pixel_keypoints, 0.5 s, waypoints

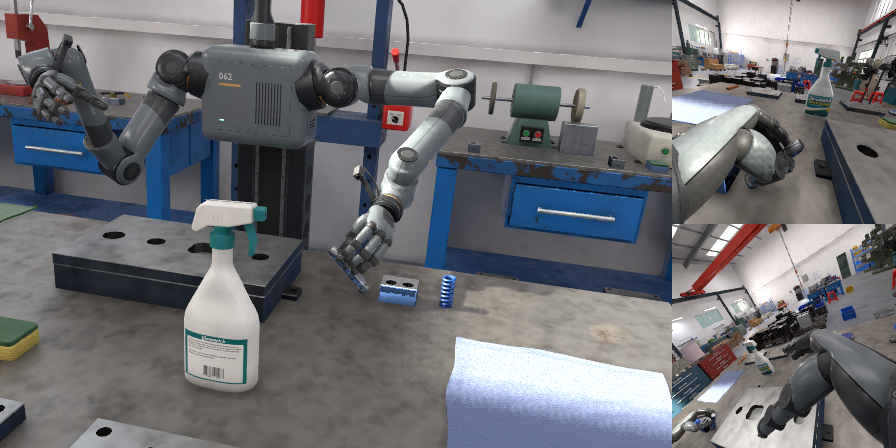R -498 -235 1209, 85 52 -10, -22 17 -96, 96, tips 17 -13 122, 29 106 124, 6 107 125, -18 107 121. L 13 62 1166, -71 70 -11, -28 -13 95, 14, tips 17 -35 122, 25 -65 124, 6 -66 124, -14 -65 121. Camera 507, 7 -94 -32

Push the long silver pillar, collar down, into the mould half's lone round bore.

R201277500 L577470521527501479533503492t503476491i499516494m500508497r500501500
